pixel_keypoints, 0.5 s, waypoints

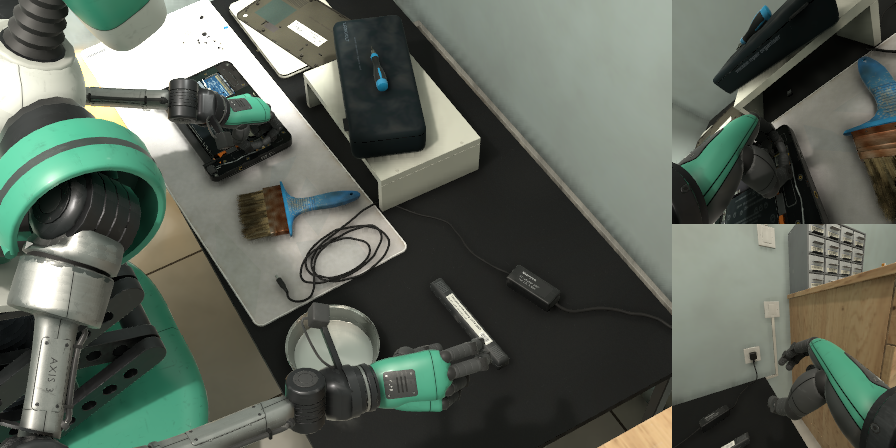R 158 166 1315, 58 -15 80, 80 -7 -60, 50, tips 15 15 124, 24 79 125, 6 79 125, -10 41 66, -22 39 59. L -137 -147 1878, 15 55 82, -83 52 -20, 0, tips 18 -40 106, 19 -52 108, 6 -44 69, -10 -41 61, -21 -40 55. Camera 1412, -6 -60 -79

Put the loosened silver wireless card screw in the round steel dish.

R571723500595686500641686500t500500500i500500500m500500500r500500500l500500500 L412319498421384498430376498t501497499i500503499m500500500r500500500l500501500
